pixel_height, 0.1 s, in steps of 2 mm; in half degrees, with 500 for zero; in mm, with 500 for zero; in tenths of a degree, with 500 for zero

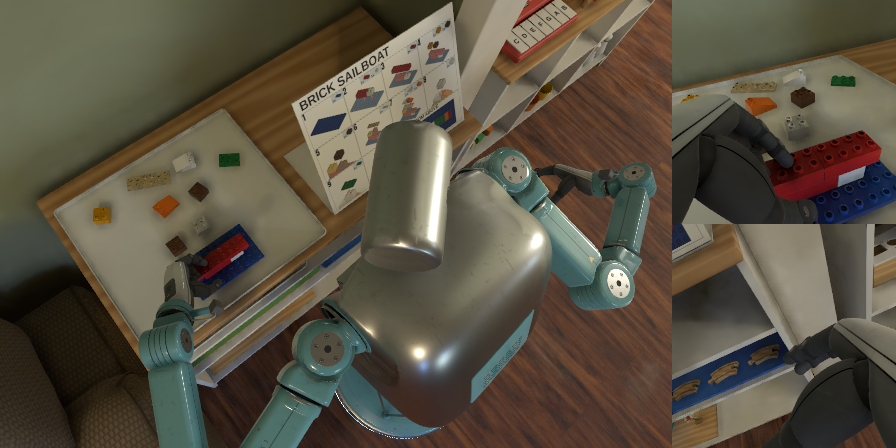R 556 1086 504, -75 55 -36, -15 40 91, 96, tips 15 -12 123, 21 106 124, 4 106 125. L -202 983 263, 43 82 38, 64 3 -77, 22, tips 15 -21 124, 17 -71 125, 6 -44 74. Base. Camera 1823, 5 93 36, 100 -6 0

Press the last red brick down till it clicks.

R532193369t500500500 L210270424497500498501t500500500i497497501m500500500 B500500500
